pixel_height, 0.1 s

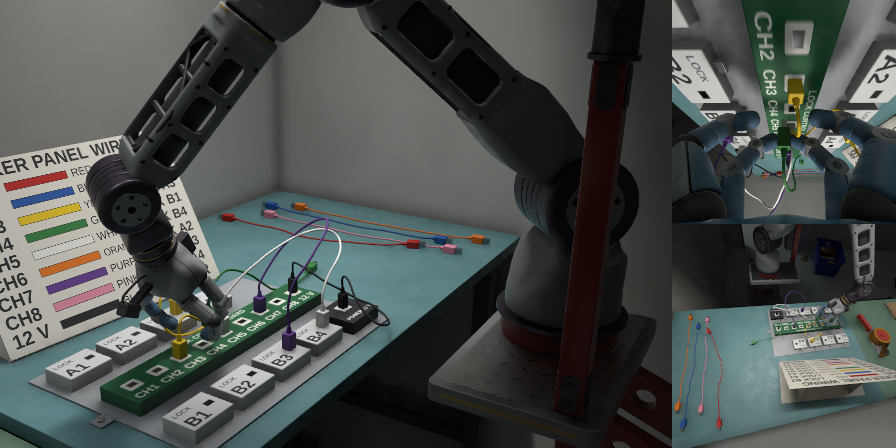R -189 474 983, 25 88 41, -86 1 51, 46, tips 18 -30 130, 18 32 130, -18 13 145, -18 -14 145. Base. Camera 533, 0 31 95, 100 -1 0

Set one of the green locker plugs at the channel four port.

R198326053499500500499t500501500i500500500m500487494r500513494 B500500500
